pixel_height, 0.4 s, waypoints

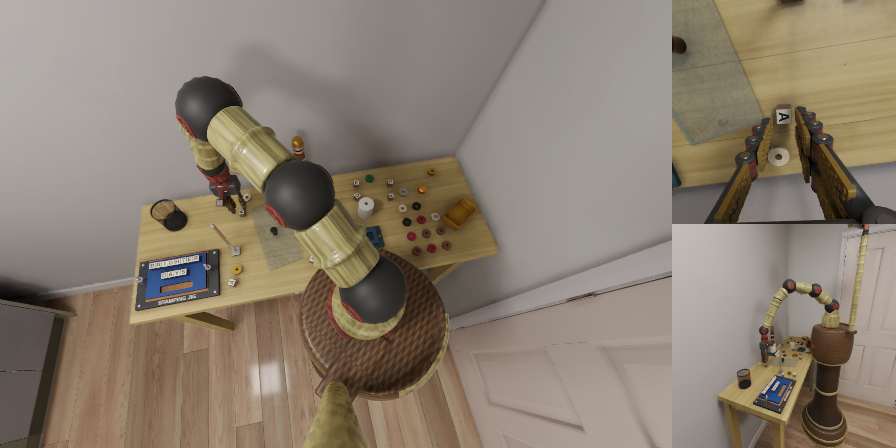R -384 997 553, 0 100 0, -100 0 -9, 28. Camera 1070, 0 90 43, 100 -1 0

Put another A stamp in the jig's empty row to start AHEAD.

R240209042
